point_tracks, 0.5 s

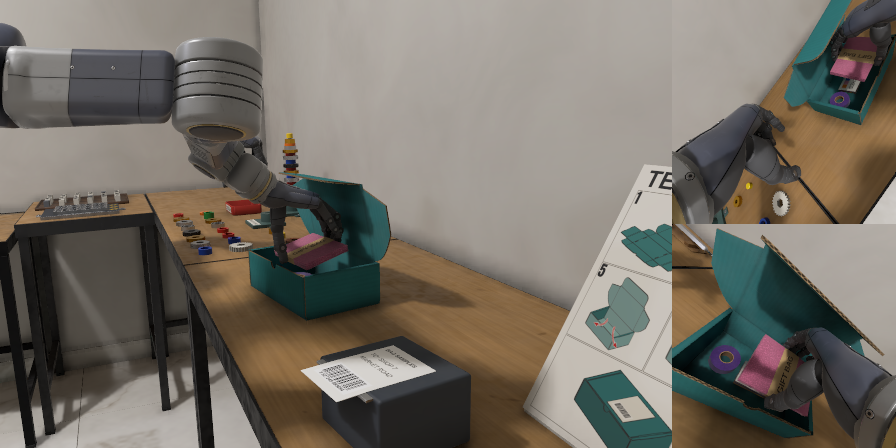R -52 38 1021, 24 92 31, 82 -36 44, 80, tips 15 -1 124, 21 94 125, 4 95 125, -13 94 122, -27 90 109. L -195 -92 1229, 3 98 19, -100 2 5, 42, tips 15 -8 124, 15 -85 125, 6 -43 74, -10 -40 66, -21 -39 60. Base. Camera 1095, -3 -98 -20
0: (288.3, 180.6, 0.984)
1: (281.5, 255.2, 0.999)
2: (329.3, 234.0, 1.043)
3: (0.015, -0.001, 0.124)
4: (0.021, 0.094, 0.125)
5: (0.004, 0.095, 0.125)
6: (-0.013, 0.094, 0.122)
7: (-0.027, 0.090, 0.109)
10: (240.2, 123.0, 1.207)
11: (229.5, 180.3, 1.231)
12: (258.0, 179.5, 1.228)
13: (0.015, -0.008, 0.124)
14: (0.015, -0.085, 0.125)
15: (0.006, -0.043, 0.074)
16: (-0.010, -0.040, 0.066)
17: (-0.021, -0.039, 0.060)
base: (0.000, 0.000, 0.000)

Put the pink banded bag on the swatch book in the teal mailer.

0: (308.0, 205.9, 1.011)
1: (294.4, 276.4, 1.018)
2: (335.3, 264.9, 1.060)
3: (0.014, 0.024, 0.124)
4: (0.020, 0.079, 0.126)
5: (0.004, 0.088, 0.125)
6: (-0.013, 0.090, 0.122)
7: (-0.027, 0.091, 0.109)
10: (240.2, 123.0, 1.207)
11: (229.5, 180.2, 1.231)
12: (258.0, 179.5, 1.228)
15: (0.006, -0.043, 0.073)
